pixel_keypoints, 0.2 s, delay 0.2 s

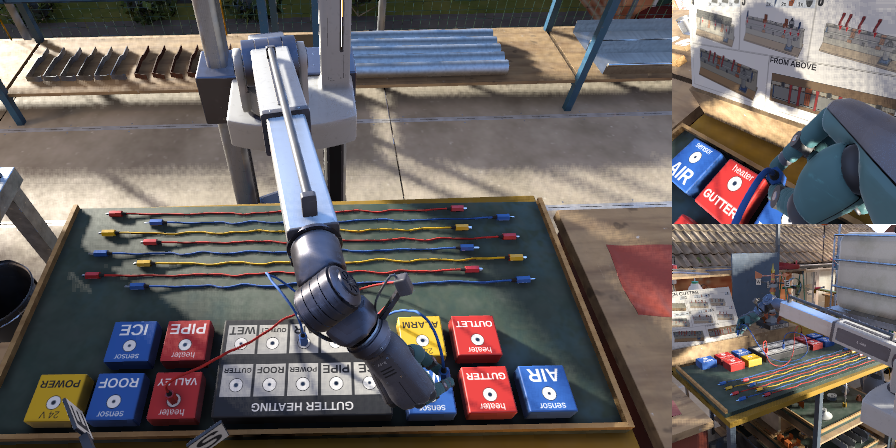R 157 227 709, 63 23 74, 28 82 -49, 0, tips 12 38 121, 21 60 122, 7 32 70, -8 28 63, -17 31 56. Base. Camera 849, 0 -64 -77

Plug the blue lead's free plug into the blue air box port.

R561725499601715500606734500t505517493i498483494m500500501r500500499l501500500 B500500500
